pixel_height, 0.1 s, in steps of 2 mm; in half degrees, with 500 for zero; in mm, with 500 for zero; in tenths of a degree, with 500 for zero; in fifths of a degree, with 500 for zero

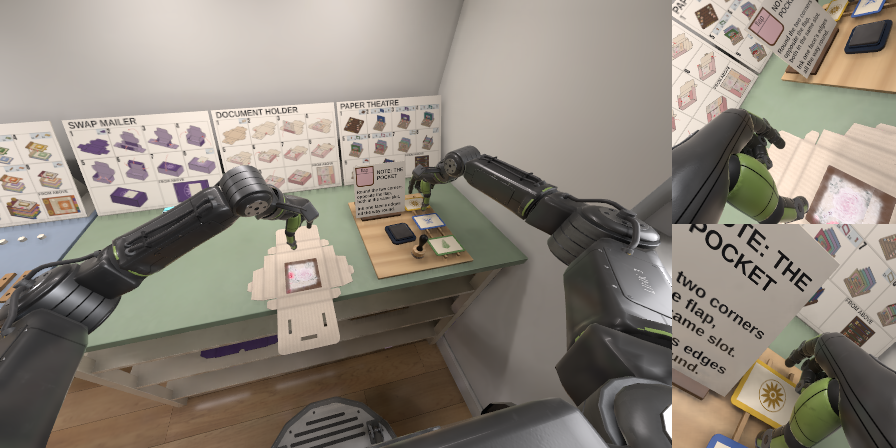R 276 472 610, -1 100 1, -21 -1 98, 54, tips 15 0 124, 15 94 125, 6 43 74, -10 40 66, -21 39 59. L -86 408 383, 1 100 0, -39 0 -92, 40, tips 15 -9 124, 15 -85 125, 6 -44 74, -10 -40 66, -21 -39 60. Base. Head -12 44. Camera 1315, 0 70 72, 100 0 0

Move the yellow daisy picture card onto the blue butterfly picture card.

R415200416t500500500i500500500m500500500r500500500l501500499 L301233454500500500499t500500499i500499500m500500500r500500500l500500499 B500500500
